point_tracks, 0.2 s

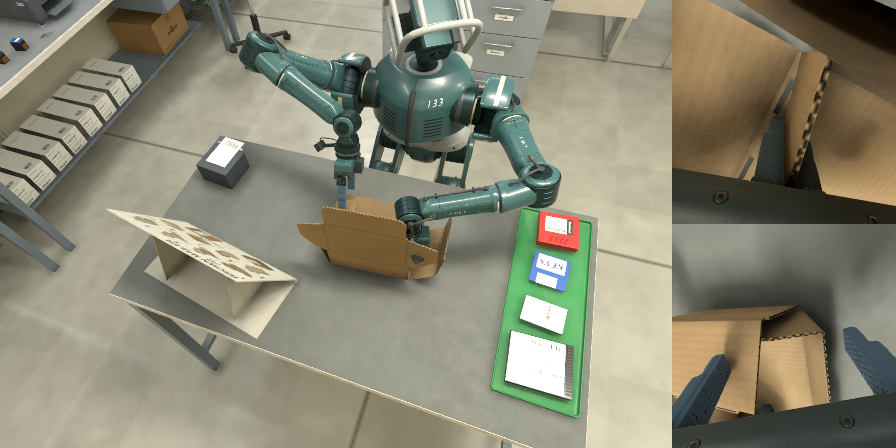R 31 -85 1210, 1 83 55, 25 -54 81, 100. L 196 92 1179, 11 58 81, -99 3 12, 3. Base. Camera 1059, -9 -55 -83
0: (346.2, 154.4, 1.143)
1: (340.8, 203.8, 1.161)
2: (350.5, 183.6, 1.258)
10: (406.6, 231.9, 1.082)
11: (401.5, 256.2, 1.180)
12: (409.9, 256.1, 1.177)
base: (0.000, 0.000, 0.000)

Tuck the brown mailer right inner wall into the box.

0: (350.4, 157.0, 1.163)
1: (342.5, 205.3, 1.160)
2: (352.4, 191.0, 1.266)
10: (405.7, 235.9, 1.092)
11: (401.9, 258.8, 1.191)
12: (410.4, 258.6, 1.188)
